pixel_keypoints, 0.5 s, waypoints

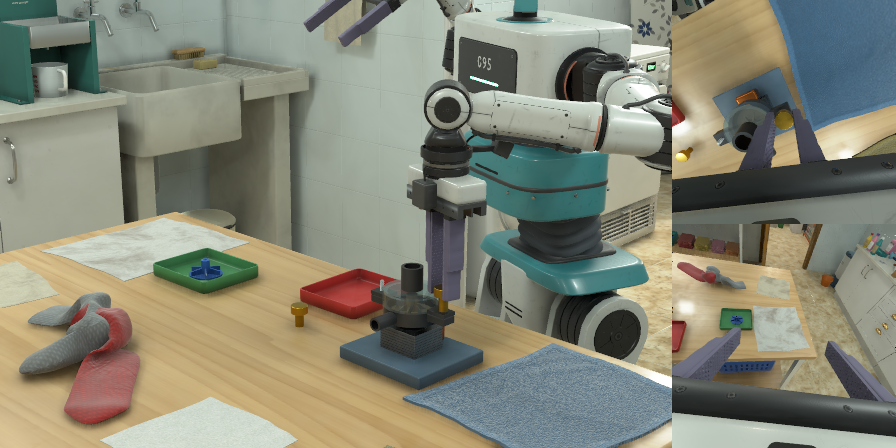R -16 -383 2226, -75 63 -21, -51 -34 79, 128. L 151 89 1567, 1 96 29, 47 25 -85, 27. Base. Camera 668, -1 -96 -29

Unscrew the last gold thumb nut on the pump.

R536159500 L607470500620593511592593489 B500500500
